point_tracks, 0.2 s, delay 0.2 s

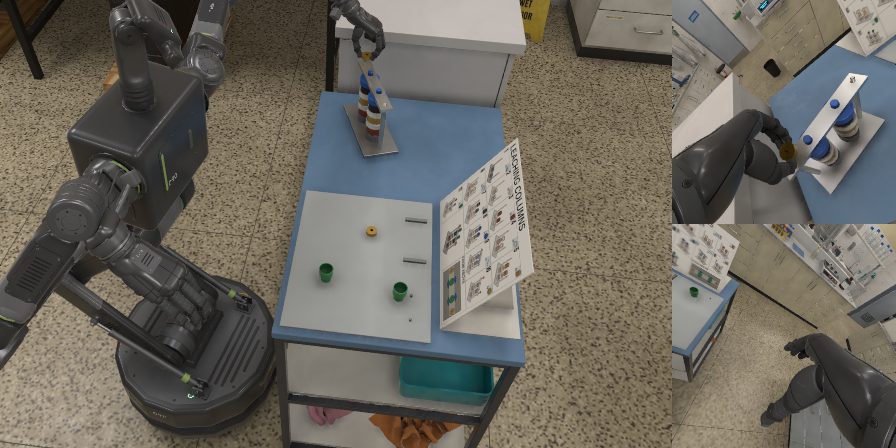R -269 124 1009, -4 65 76, 95 27 -18, 96, tips 15 -12 123, 21 106 124, 4 106 125, -13 107 122, -28 104 102. L 91 -503 1827, -3 66 75, -99 -13 7, 22, tips 16 -28 124, 24 -65 125, 7 -64 125, -10 -43 56, -22 -42 51. Base. Camera 1283, 3 -65 -76
0: (157.2, 253.9, 0.919)
1: (139.1, 288.9, 1.020)
2: (202.7, 309.4, 0.999)
3: (0.015, -0.012, 0.123)
4: (0.021, 0.106, 0.124)
5: (0.004, 0.106, 0.125)
6: (-0.013, 0.107, 0.122)
7: (-0.028, 0.104, 0.102)
10: (368.8, 16.2, 1.737)
11: (358.8, 52.3, 1.829)
12: (372.8, 53.8, 1.826)
13: (0.016, -0.028, 0.124)
14: (0.024, -0.065, 0.125)
15: (0.007, -0.064, 0.125)
16: (-0.010, -0.043, 0.056)
17: (-0.022, -0.042, 0.051)
base: (0.000, 0.000, 0.000)

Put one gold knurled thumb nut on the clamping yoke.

0: (157.5, 253.9, 0.919)
1: (139.3, 288.9, 1.020)
2: (203.0, 309.4, 0.999)
10: (367.0, 14.5, 1.763)
11: (359.6, 50.2, 1.855)
12: (368.6, 51.3, 1.853)
13: (0.017, -0.038, 0.122)
14: (0.023, -0.059, 0.124)
15: (0.006, -0.059, 0.123)
17: (-0.021, -0.041, 0.052)
